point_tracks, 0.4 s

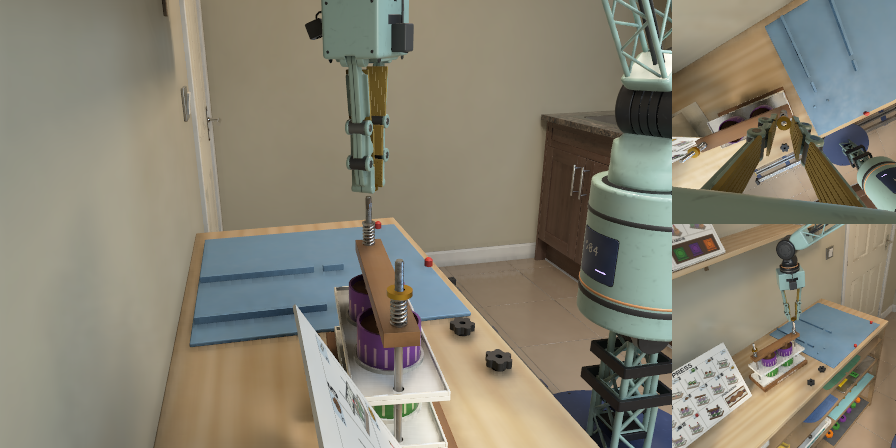R 48 -74 809, 3 95 32, 43 -30 85, 27. Camera 486, -3 -95 -32
0: (366.7, 88.3, 0.770)
1: (361.2, 175.9, 0.789)
2: (373.5, 168.7, 0.829)

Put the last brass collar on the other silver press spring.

0: (366.8, 96.3, 0.772)
1: (362.5, 182.7, 0.795)
2: (372.4, 176.5, 0.827)
